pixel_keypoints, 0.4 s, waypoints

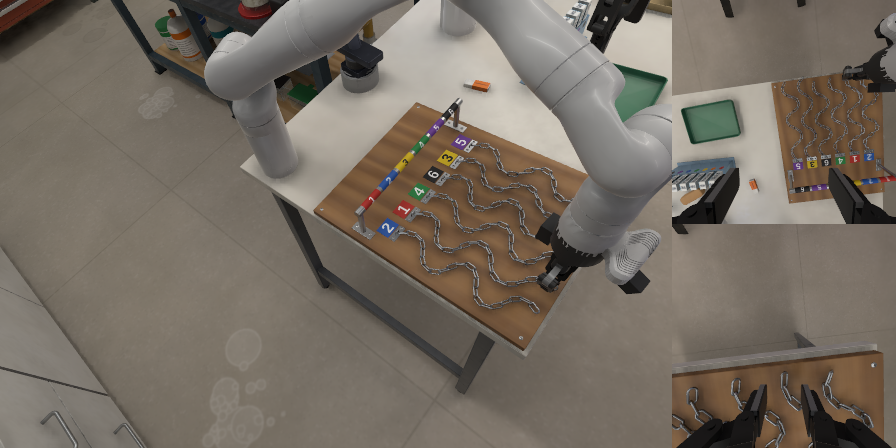R 371 84 682, 17 52 84, -73 64 -25, 36. L 396 -275 574, 17 52 84, -74 63 -24, 85. Camera 1470, -17 -52 -84

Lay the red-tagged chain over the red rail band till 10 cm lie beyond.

R739532529725564525706598525 L819105500
